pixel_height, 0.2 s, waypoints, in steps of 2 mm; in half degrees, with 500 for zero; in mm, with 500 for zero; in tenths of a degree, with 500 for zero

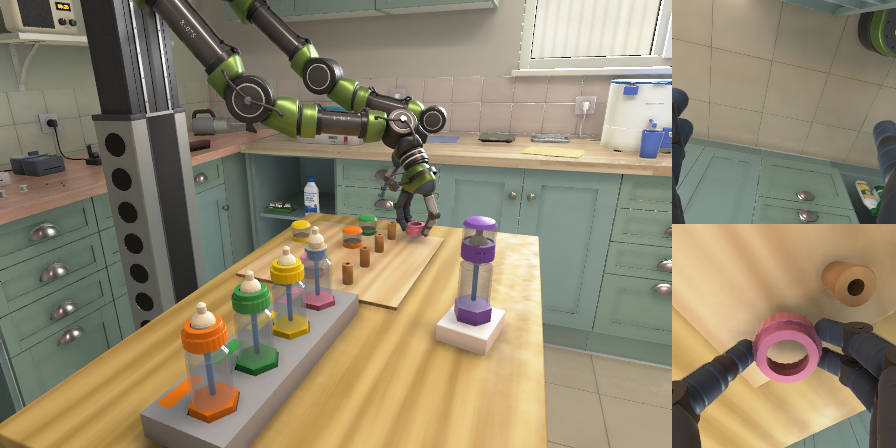R 184 362 993, 0 100 0, -57 0 82, 40, tips 0 -28 145, 12 29 146, -12 29 146. L 204 367 1301, 0 100 0, -96 0 26, 126, tips 0 75 145, 12 -74 147, -12 -74 147. Base. Camera 1262, -1 33 94, 100 2 0

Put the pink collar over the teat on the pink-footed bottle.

R413212470500500500486t500512497i500489498m500489497 L405193448 B500500500
